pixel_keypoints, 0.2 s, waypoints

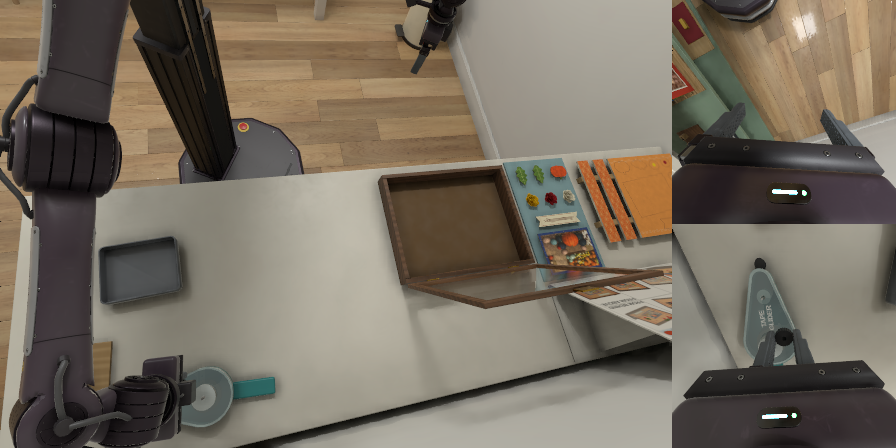R -281 292 601, -17 31 94, -11 -95 30, 25. L 247 -500 990, -17 31 94, 31 -89 35, 110. Base. Camera 777, 17 -31 -94

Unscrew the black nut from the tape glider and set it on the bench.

R307744502327737507335721496 L601193500587224500577270500 B500500500
